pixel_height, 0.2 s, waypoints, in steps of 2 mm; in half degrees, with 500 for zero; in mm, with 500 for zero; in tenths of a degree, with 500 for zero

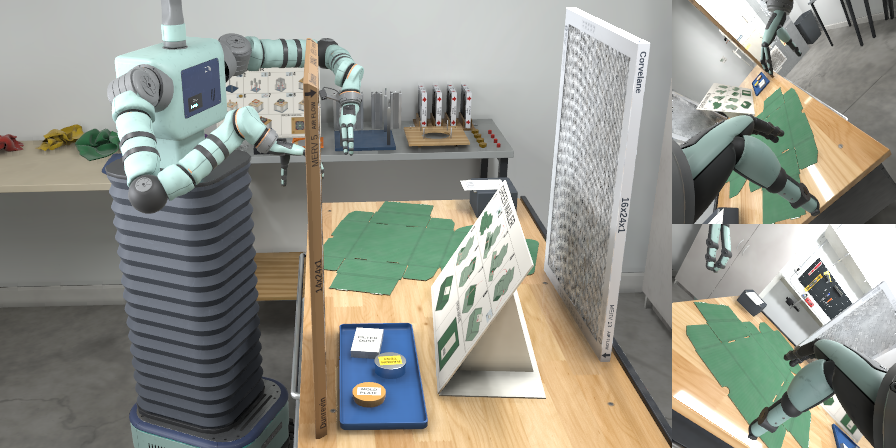R -98 698 1962, 26 97 -2, 96 -26 -7, 81, tips 13 -10 103, 18 89 104, 3 90 105. L 17 697 2218, 0 100 0, -3 0 100, 81, tips 13 10 103, 18 -89 104, 3 -90 105. Base. Camera 1821, -1 39 92, 100 2 0

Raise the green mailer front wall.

R301177561t500500500i500500500 L346145562 B517440542
